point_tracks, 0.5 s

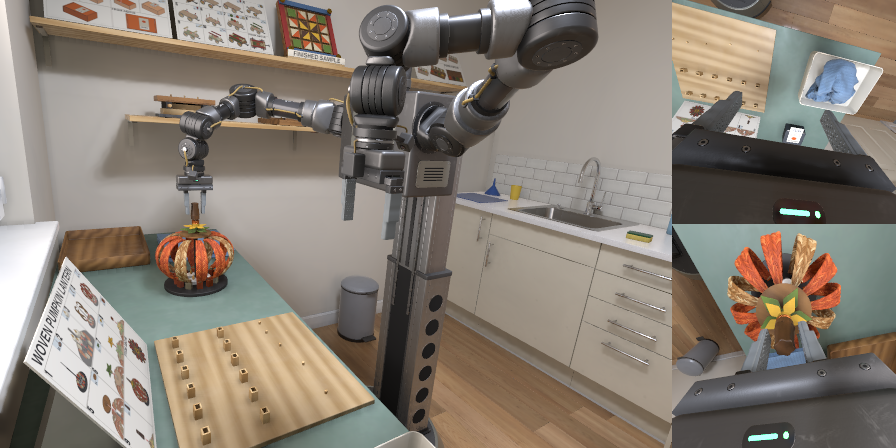R -484 -47 1313, -7 96 25, -87 7 -49, 39. L 51 -4 638, -7 96 26, 50 26 -83, 110. Base. Camera 598, 7 -96 -25
0: (193.4, 174.5, 1.282)
1: (203.2, 208.9, 1.327)
2: (185.1, 209.8, 1.298)
10: (372.2, 148.0, 0.608)
11: (389.4, 231.5, 0.585)
12: (345.1, 211.9, 0.692)
base: (0.000, 0.000, 0.000)

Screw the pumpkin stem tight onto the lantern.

0: (193.2, 174.3, 1.282)
1: (196.6, 208.7, 1.320)
2: (191.5, 209.6, 1.304)
10: (372.2, 147.8, 0.608)
11: (389.3, 231.2, 0.585)
12: (345.1, 211.6, 0.692)
